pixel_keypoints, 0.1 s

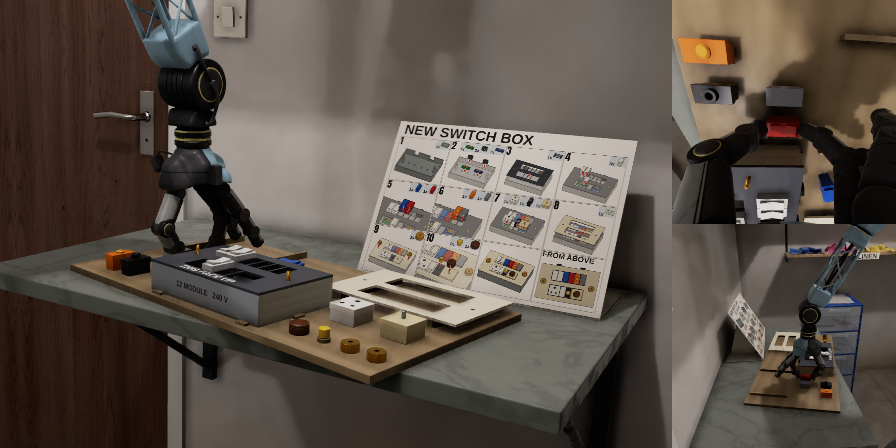R -237 44 1355, -2 97 23, 67 -16 73, 39, tips 0 -34 176, 30 115 165, 0 29 178, -30 113 167. Camera 374, 4 -98 -20

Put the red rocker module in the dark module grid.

R358425498349533502370527494t500512497i500492505m500482495r500493505
